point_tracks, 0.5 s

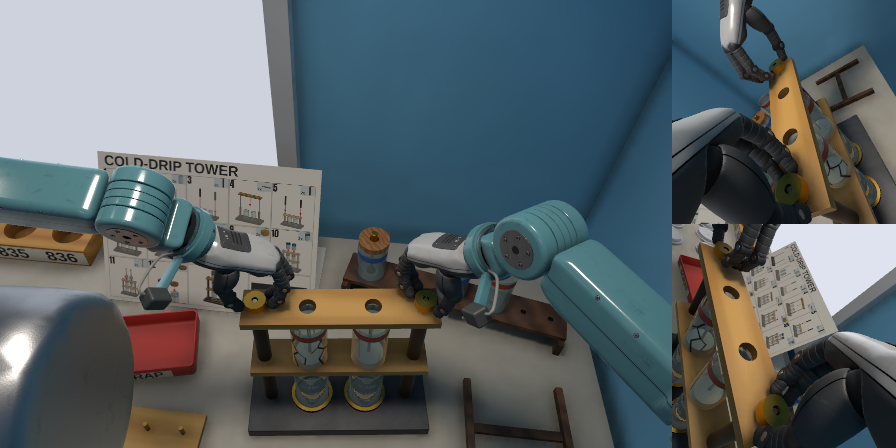R 122 99 714, 0 69 73, -66 -55 52, 31, tips 17 23 124, 24 69 125, 6 69 125. L -107 103 708, -2 68 73, -95 22 -23, 29, tips 13 -24 124, 23 -67 124, 5 -68 124. Base. Camera 894, 1 -68 -73
0: (438.1, 237.0, 0.627)
1: (439.7, 308.3, 0.701)
2: (411.6, 284.8, 0.727)
3: (0.017, 0.023, 0.124)
4: (0.024, 0.069, 0.125)
5: (0.006, 0.069, 0.125)
10: (245.2, 240.8, 0.620)
11: (236.8, 304.5, 0.703)
12: (272.6, 295.1, 0.714)
13: (0.013, -0.024, 0.124)
14: (0.023, -0.067, 0.124)
15: (0.005, -0.068, 0.124)
base: (0.000, 0.000, 0.000)

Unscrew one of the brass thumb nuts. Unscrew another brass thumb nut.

0: (439.5, 237.1, 0.627)
1: (423.3, 312.4, 0.697)
2: (428.2, 280.9, 0.732)
3: (0.016, 0.022, 0.124)
4: (0.024, 0.070, 0.125)
5: (0.006, 0.071, 0.125)
10: (245.2, 240.9, 0.620)
11: (242.0, 290.4, 0.718)
12: (269.1, 308.8, 0.698)
15: (0.005, -0.067, 0.124)
